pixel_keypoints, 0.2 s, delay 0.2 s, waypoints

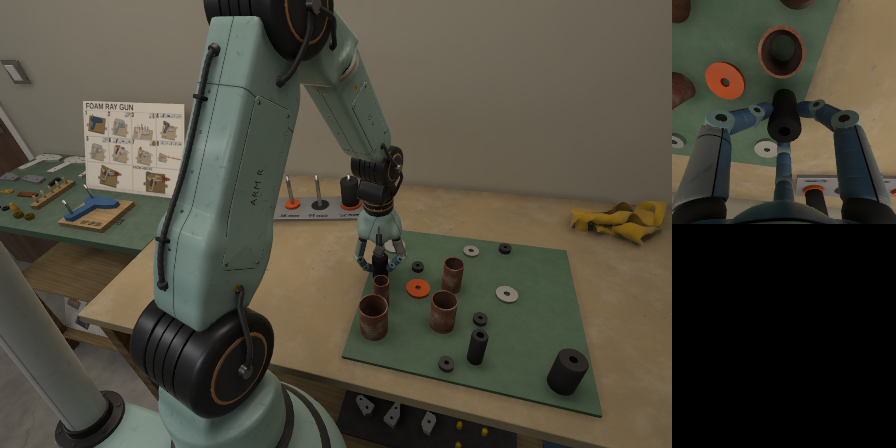R 99 85 841, 10 78 62, -81 -30 50, 30, tips 0 -23 146, 21 12 147, -19 11 147. Base. Camera 664, -9 -78 -62

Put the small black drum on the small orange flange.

R542478479550547486536540477t500516493i480488489m518490490 B500500500
